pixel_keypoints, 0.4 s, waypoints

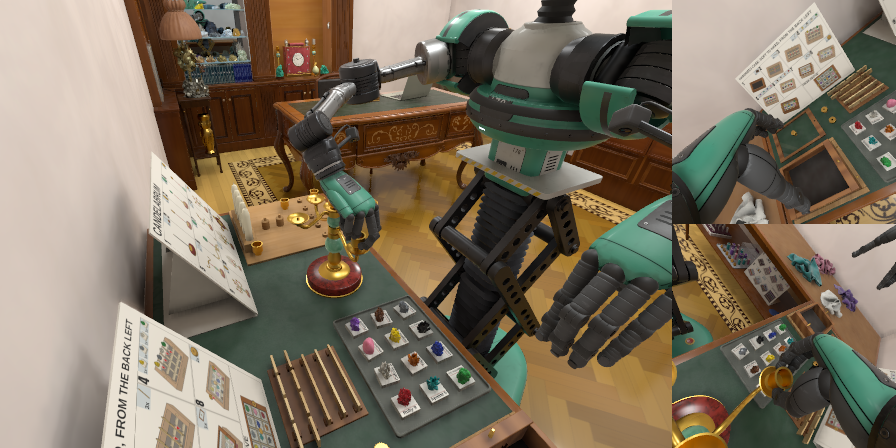R 41 28 671, -1 84 55, 75 36 -55, 22, tips 13 30 124, 24 68 125, 6 66 125, -10 40 61, -21 40 55. L 262 95 346, 0 85 53, 91 -22 34, 96, tips 15 12 123, 21 -106 124, 4 -106 125, -13 -107 122, -28 -104 102. Base. Camera 579, 0 -85 -53

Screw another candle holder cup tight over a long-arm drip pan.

R523437501520512500522524500t503509498i499495499m500496499r500500497l500500498 L810486499 B500500500
